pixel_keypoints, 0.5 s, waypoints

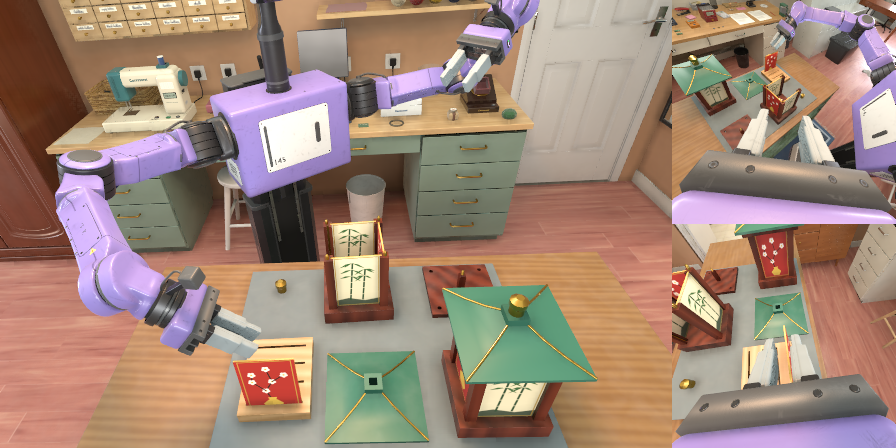R -136 182 645, 81 48 34, 1 57 -82, 22. L 249 -295 845, -60 80 -7, -65 -43 63, 44. Base. Camera 733, -7 -79 -61

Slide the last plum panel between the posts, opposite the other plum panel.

R359656542 L652218500 B500500500
